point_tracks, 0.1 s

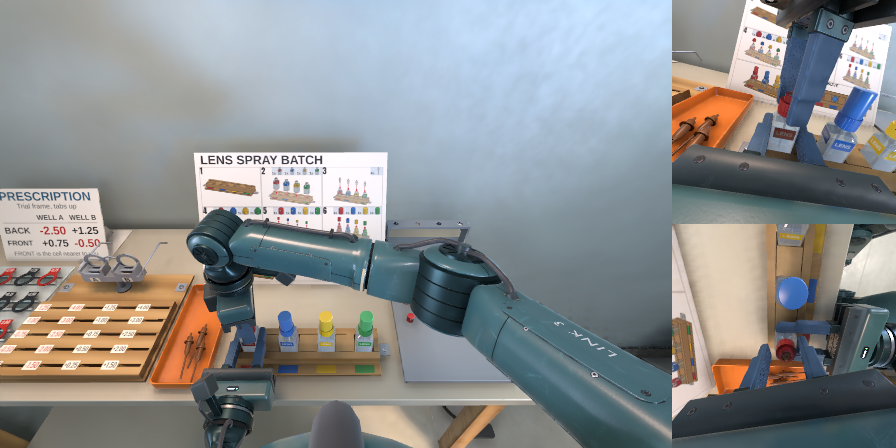R -157 181 529, 0 78 63, 27 61 -75, 38. L -157 207 550, -1 -58 81, 100 -1 1, 31. Base. Head 0 40. Camera 1362, 0 -76 -64
0: (232.1, 280.3, 0.454)
1: (246.1, 311.0, 0.551)
2: (247.8, 339.1, 0.507)
10: (232.5, 404.8, 0.453)
11: (263.7, 334.6, 0.550)
12: (236.0, 335.0, 0.550)
base: (0.000, 0.000, 0.000)
head: (0.001, 0.700)

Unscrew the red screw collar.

0: (232.1, 281.1, 0.453)
1: (246.4, 316.5, 0.543)
2: (247.6, 333.9, 0.516)
10: (232.4, 404.7, 0.453)
11: (261.0, 334.7, 0.550)
12: (238.6, 334.9, 0.550)
head: (-0.001, 0.700)
